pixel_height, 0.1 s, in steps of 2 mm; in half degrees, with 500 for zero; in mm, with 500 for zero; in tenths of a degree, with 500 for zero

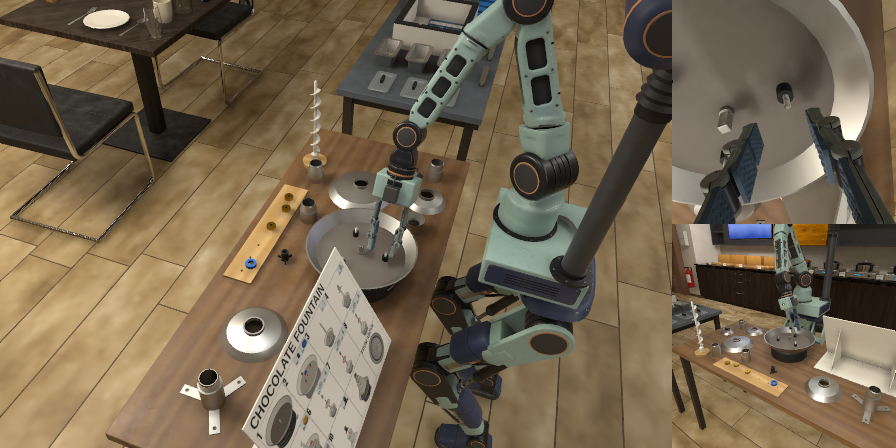R 149 934 907, -15 93 -33, 90 -1 -44, 44. Base. Camera 1777, 3 69 72, 100 -4 0

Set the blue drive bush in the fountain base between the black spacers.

R368241433503502498500 B500500500
